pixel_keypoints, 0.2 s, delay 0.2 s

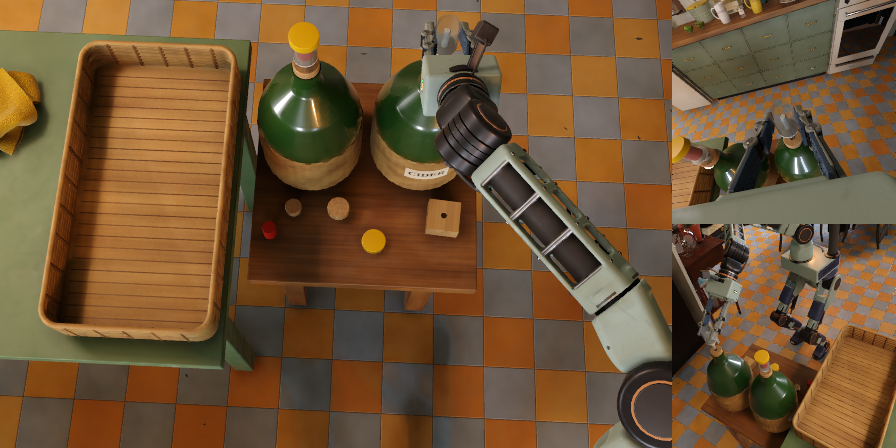R 160 -271 1128, 1 -61 79, 100 0 -1, 36. Camera 1432, 0 -30 -96

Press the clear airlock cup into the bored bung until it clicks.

R618280509593224509624224509
